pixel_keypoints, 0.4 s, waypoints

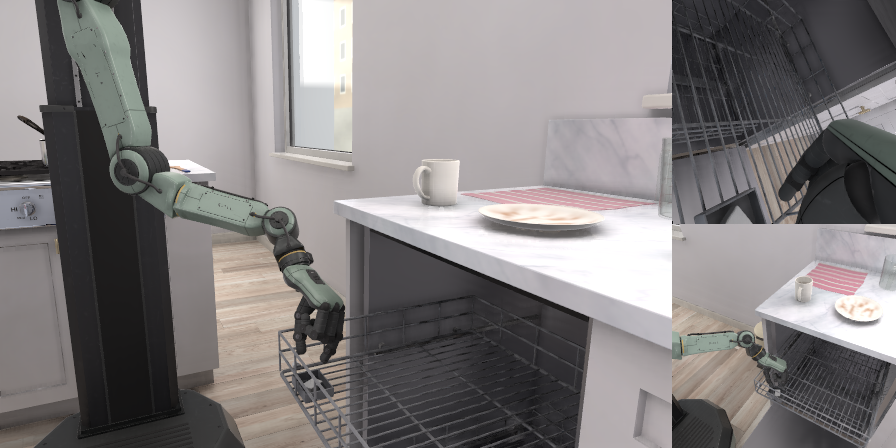R -44 248 919, -17 98 -6, 82 11 -56, 21, tips 20 28 149, 20 84 150, 8 53 89, -13 48 79. Camera 1082, 0 -98 -20

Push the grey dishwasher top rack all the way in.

R469565480455654484476659490t499500500i500500500m500500500r500500500
